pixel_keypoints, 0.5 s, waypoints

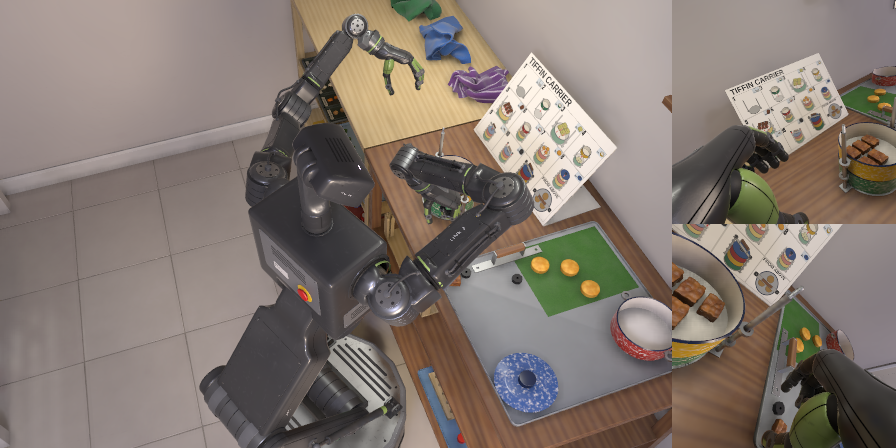R 280 -13 1662, 3 76 65, 100 -5 1, 30, tips 15 15 125, 15 78 126, 7 44 74, -10 40 65, -21 39 59. L 197 -392 1815, 22 86 45, -97 18 14, 60, tips 15 -9 125, 21 -85 125, 4 -84 125, -12 -85 122, -27 -87 109. Base. Camera 2286, -4 -60 -80

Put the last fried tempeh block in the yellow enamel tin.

R622504499608560493627562490t500500500i500500500m500500500r500500501l500500500 L560234500t500500500i500500500m500500500r500500500l500500500 B500500500
